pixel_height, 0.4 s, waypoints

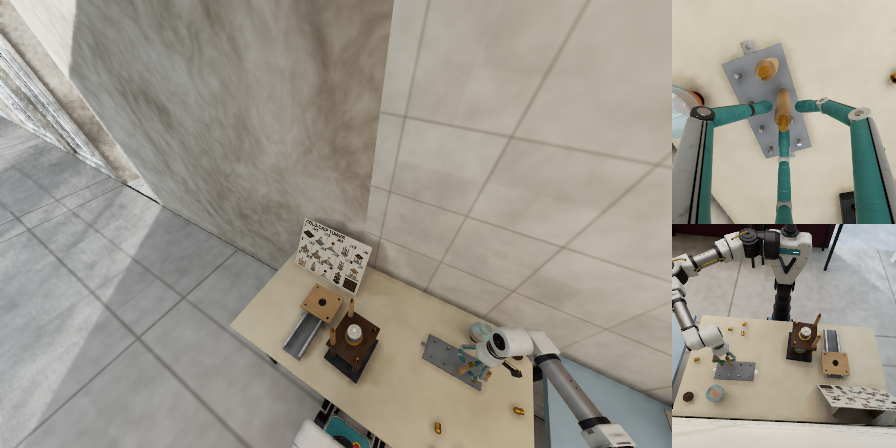R 523 1026 223, 0 100 0, -98 0 -20, 34, tips 0 -24 200, 20 11 199, -21 12 200. Base. Camera 1149, 0 71 70, 100 1 0

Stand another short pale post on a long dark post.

R469364124500500500489t500507500i496498500m504497500 B500500500
